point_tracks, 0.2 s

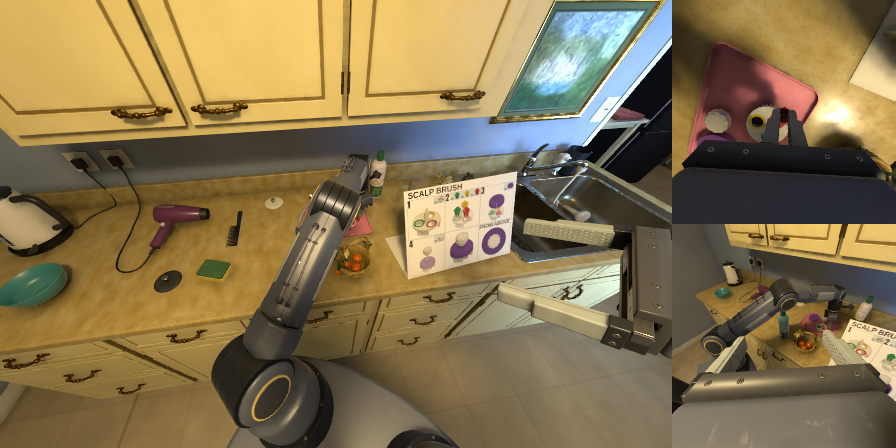R 219 39 259, -69 -17 70, 65 -57 50, 110. L 91 -43 892, 8 66 75, 51 62 -60, 11. Base. Head 25 46. Camera 1595, 0 -70 -72
0: (722.7, 299.5, 0.174)
1: (509.7, 297.8, 0.226)
2: (536.0, 224.5, 0.291)
10: (357.7, 188.9, 0.802)
11: (360.0, 214.5, 0.883)
12: (355.6, 209.9, 0.901)
base: (0.000, 0.000, 0.000)
head: (0.443, 0.795)

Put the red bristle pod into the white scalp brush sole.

0: (723.3, 299.9, 0.174)
1: (509.9, 298.1, 0.226)
2: (536.3, 224.6, 0.291)
10: (354.3, 188.9, 0.803)
11: (356.3, 215.0, 0.882)
12: (353.8, 210.4, 0.901)
